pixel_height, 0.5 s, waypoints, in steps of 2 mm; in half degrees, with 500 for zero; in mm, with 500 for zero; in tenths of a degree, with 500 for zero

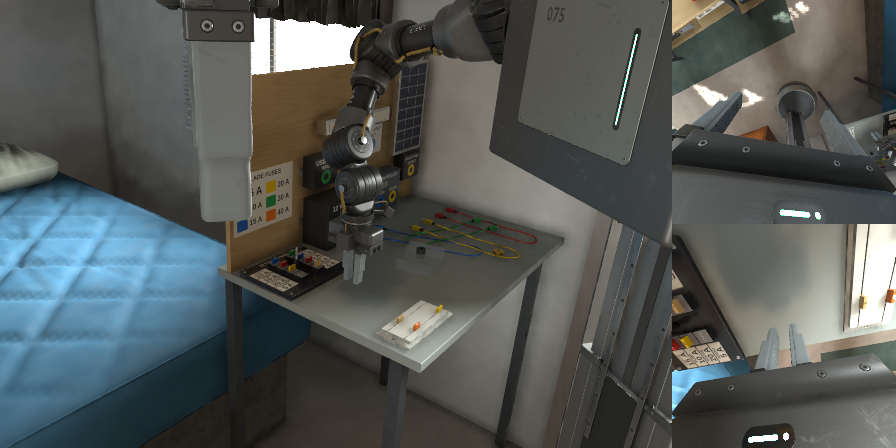R 63 577 1099, 0 100 1, 78 0 -63, 16. L -58 83 287, 0 100 0, -25 0 97, 110. Base. Camera 1453, 2 38 92, 100 -5 0

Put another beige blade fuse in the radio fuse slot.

R397301429500500500500 L216152685 B500500500
